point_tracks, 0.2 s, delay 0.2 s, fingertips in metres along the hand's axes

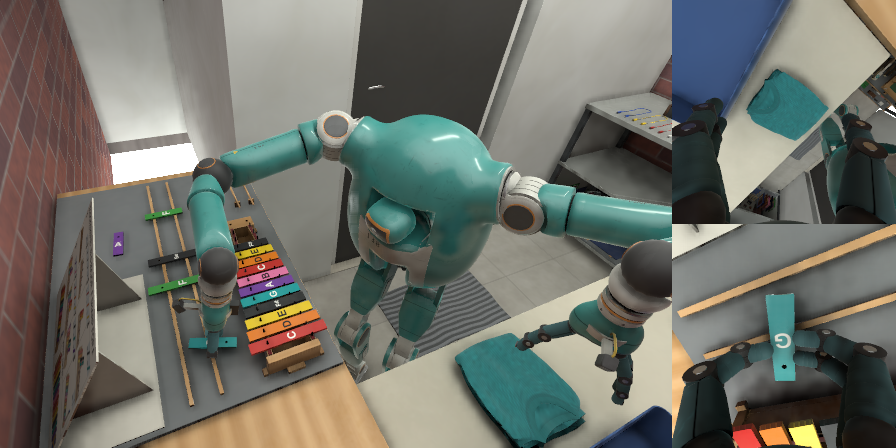R -272 263 876, -22 78 58, -17 -62 77, 19, tips 0 -19 130, 12 16 131, -12 16 131. L 383 233 645, -8 76 65, -85 -39 36, 126, tips 0 75 145, 12 -74 147, -12 -74 147. Base. Camera 1646, 8 -76 -65
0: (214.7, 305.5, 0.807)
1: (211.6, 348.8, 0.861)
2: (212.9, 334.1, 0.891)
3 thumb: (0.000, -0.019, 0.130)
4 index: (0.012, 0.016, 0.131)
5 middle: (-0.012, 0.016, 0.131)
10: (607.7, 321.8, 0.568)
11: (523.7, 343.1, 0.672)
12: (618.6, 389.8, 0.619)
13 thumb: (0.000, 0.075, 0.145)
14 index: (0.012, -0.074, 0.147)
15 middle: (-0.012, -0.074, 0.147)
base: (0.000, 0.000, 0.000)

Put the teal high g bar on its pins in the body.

0: (211.1, 288.5, 0.770)
1: (207.6, 329.5, 0.835)
2: (212.3, 320.6, 0.854)
3 thumb: (0.000, -0.010, 0.125)
4 index: (0.012, 0.009, 0.128)
5 middle: (-0.012, 0.010, 0.128)
10: (607.7, 322.1, 0.568)
11: (523.8, 343.2, 0.672)
12: (618.7, 389.9, 0.619)
